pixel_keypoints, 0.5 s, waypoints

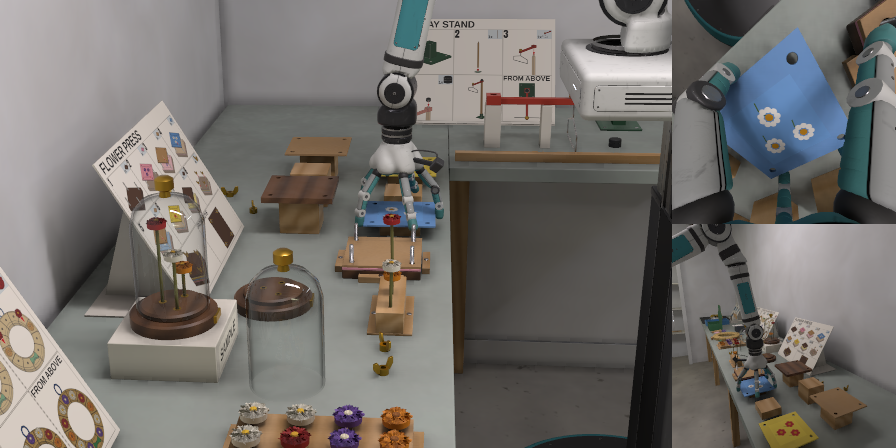R 120 -24 2022, 1 93 36, -100 -2 9, 154, tips 0 -85 146, 111 -36 131, 50 69 147, -50 69 147, -111 -36 131. Base. Camera 730, -1 -94 -35

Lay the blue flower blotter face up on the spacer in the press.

R559389498597476499520473498t500512503i489503509m494490503r506490503l510503508
